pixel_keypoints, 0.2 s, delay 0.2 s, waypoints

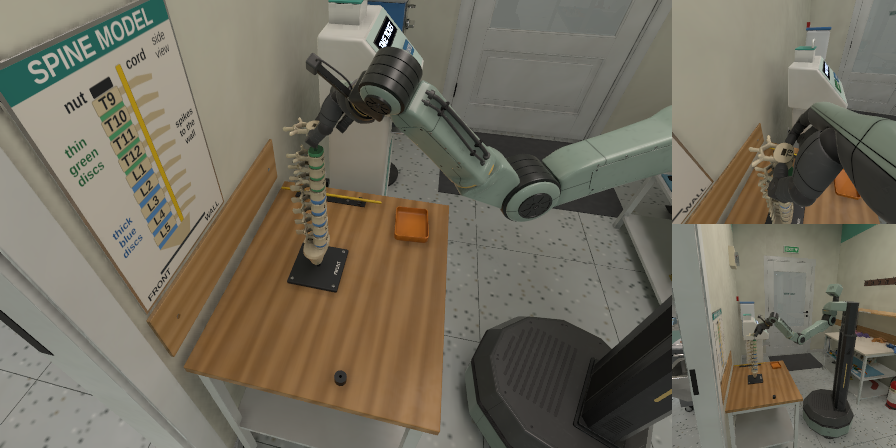R -43 -183 742, -57 47 68, 23 -70 68, 18, tips 22 30 129, 23 81 131, 8 54 76, -14 52 68. Base. Camera 825, -1 -71 -71

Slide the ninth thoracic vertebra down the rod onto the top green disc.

R513302503476370510479361497t501506498i501492497m500500500r500500500
